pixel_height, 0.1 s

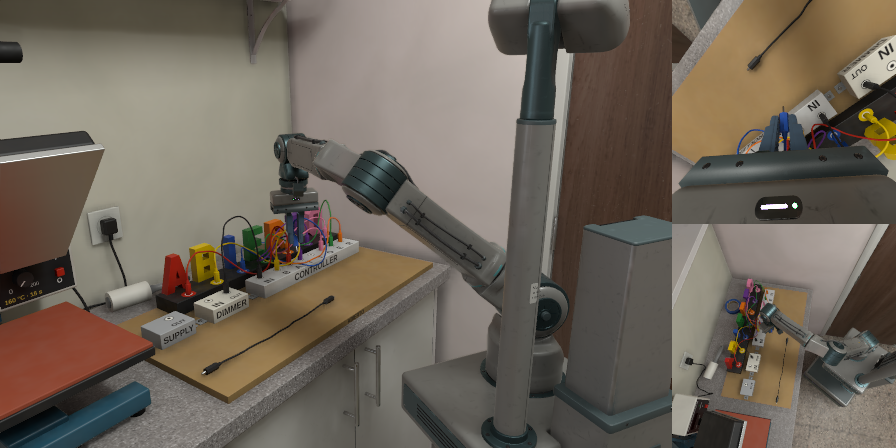R -109 402 1234, -1 100 2, -96 0 -29, 13. Base. Camera 568, -1 29 96, 100 2 0

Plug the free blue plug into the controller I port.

R305229174518484507487 B500500500
